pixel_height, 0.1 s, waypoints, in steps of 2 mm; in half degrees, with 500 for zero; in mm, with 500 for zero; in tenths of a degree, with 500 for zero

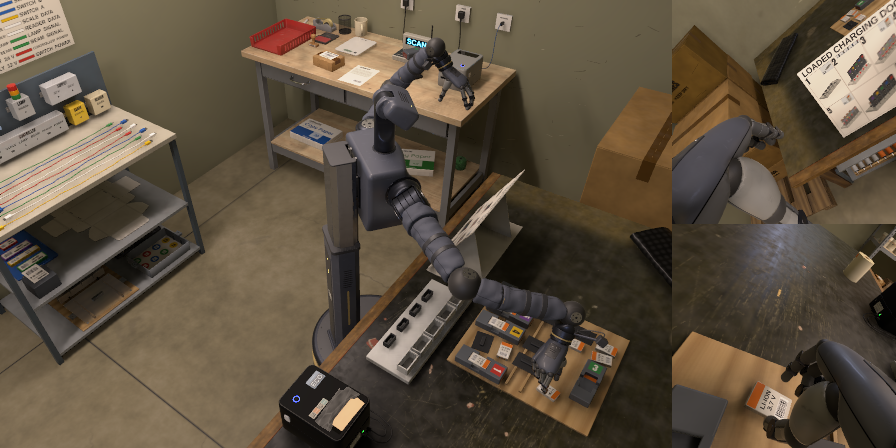R 571 1459 929, 10 99 -10, -73 0 -68, 28, tips 15 17 124, 15 77 125, 6 43 74, -10 40 66, -21 39 59. L 416 1107 1953, 0 100 0, -82 0 57, 96, tips 15 12 123, 21 -106 124, 4 -106 125, -13 -107 122, -28 -104 102. Base. Camera 2362, -3 66 75, 100 4 0

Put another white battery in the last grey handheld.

R548387442501499501501t500500500m500500500r500500500l500500500 L453102628 B500500500
